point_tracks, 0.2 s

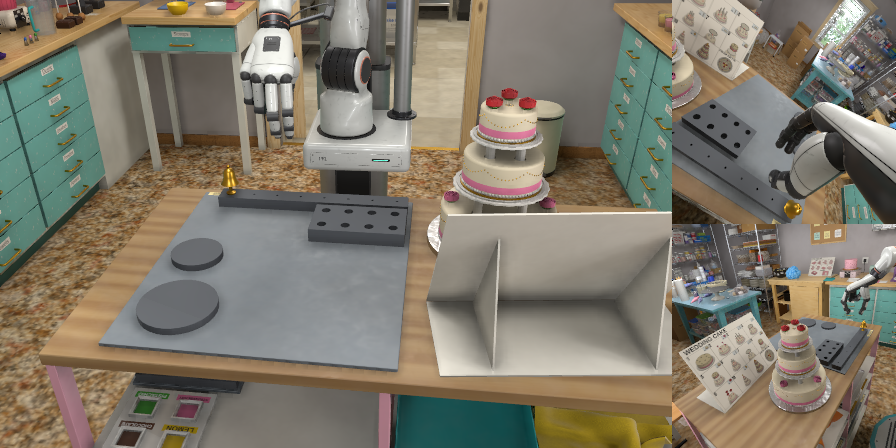R -108 -213 1338, 3 87 49, -8 49 -87, 42, tips 21 35 177, 34 98 178, 9 99 178, -14 57 94, -30 56 85. Base. Camera 694, -2 -87 -50
0: (280.0, 66.9, 1.279)
1: (286.5, 117.7, 1.365)
2: (282.1, 128.2, 1.311)
3: (0.021, 0.035, 0.177)
4: (0.034, 0.098, 0.178)
5: (0.009, 0.099, 0.178)
6: (-0.014, 0.057, 0.094)
7: (-0.030, 0.056, 0.085)
base: (0.000, 0.000, 0.000)

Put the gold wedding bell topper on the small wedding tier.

0: (258.1, 74.4, 1.304)
1: (265.7, 123.5, 1.391)
2: (260.3, 134.2, 1.337)
3: (0.021, 0.034, 0.177)
